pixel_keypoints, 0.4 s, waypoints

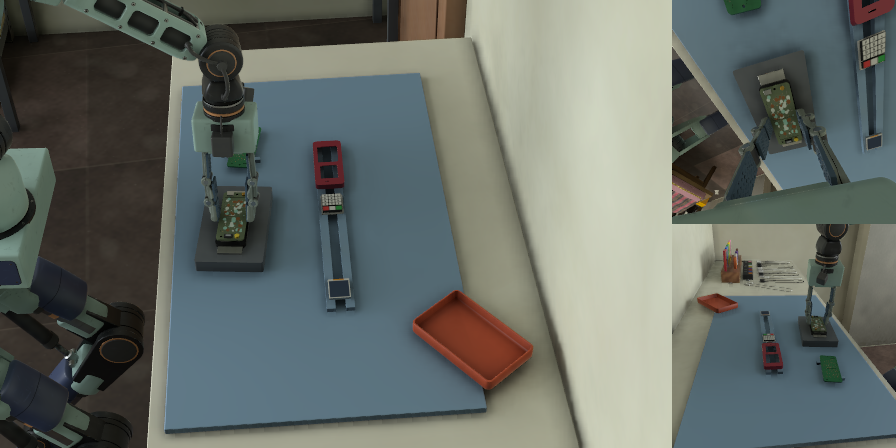R -168 -28 1822, 1 80 59, 100 2 -5, 44. Camera 1319, -2 -72 -70

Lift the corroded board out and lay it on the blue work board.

R400370492387464492424464492
